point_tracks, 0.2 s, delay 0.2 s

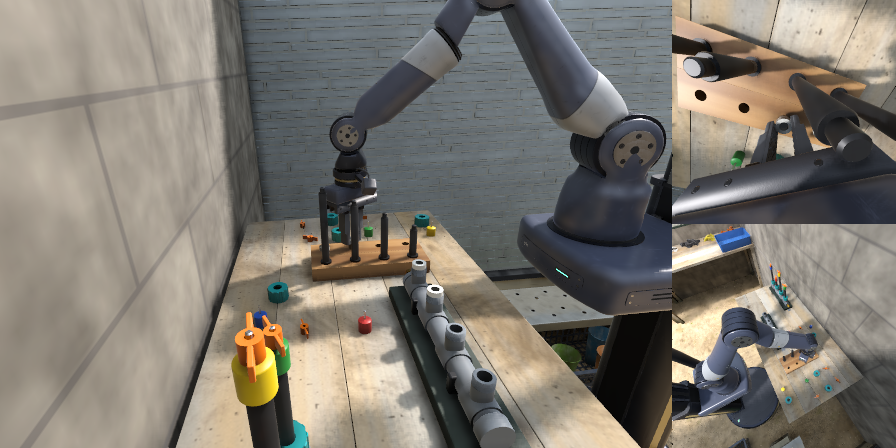R 33 27 813, 4 92 39, -77 28 -58, 22. Base. Camera 401, -4 -92 -39
0: (349.2, 182.5, 0.766)
1: (357.4, 232.9, 0.825)
2: (343.0, 238.5, 0.801)
base: (0.000, 0.000, 0.000)

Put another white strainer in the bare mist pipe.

0: (348.4, 142.1, 0.733)
1: (356.0, 197.9, 0.790)
2: (343.1, 202.0, 0.769)
